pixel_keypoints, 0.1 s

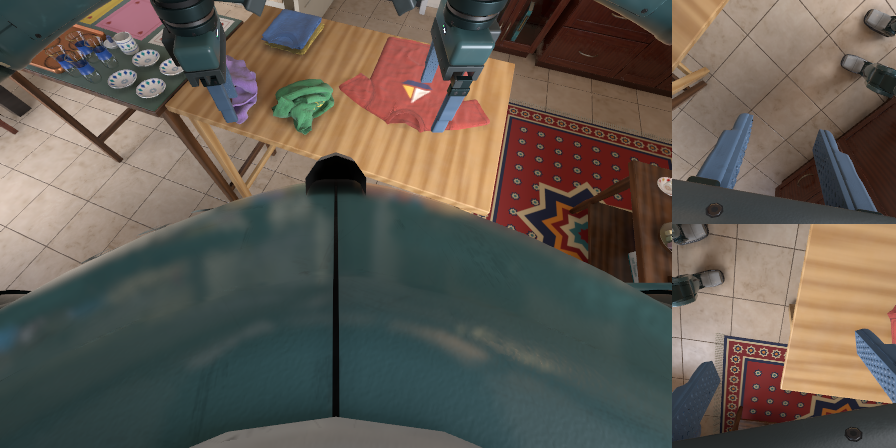R 168 -216 426, 0 40 92, 0 -92 40, 110. L -186 -212 432, 0 40 91, 18 90 -40, 50. Base. Head 0 66. Camera 1406, 0 -41 -91

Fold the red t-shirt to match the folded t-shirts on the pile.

R630191500 L364192484397334487401292489
